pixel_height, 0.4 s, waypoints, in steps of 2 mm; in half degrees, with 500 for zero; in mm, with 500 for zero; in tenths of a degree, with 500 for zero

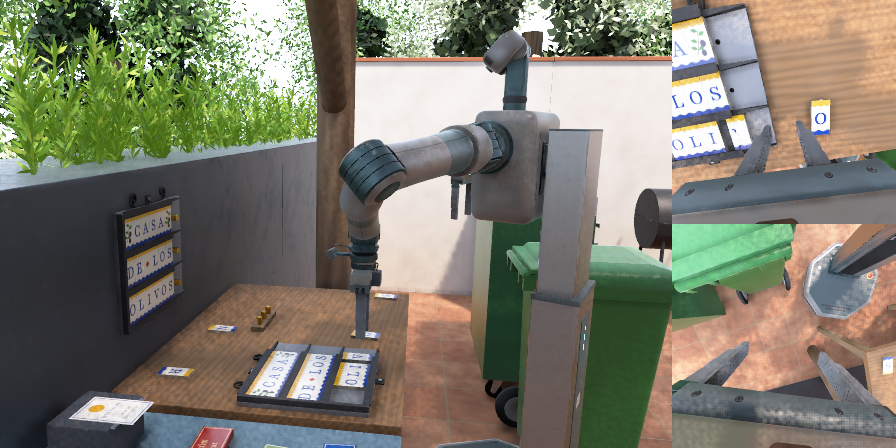R 483 331 2050, 0 100 0, -56 0 -83, 128. L 74 517 1320, 0 100 0, 19 0 98, 45. Base. Camera 1367, 0 18 98, 100 -1 0

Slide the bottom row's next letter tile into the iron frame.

R460213518 L365322421499507500500 B500500500
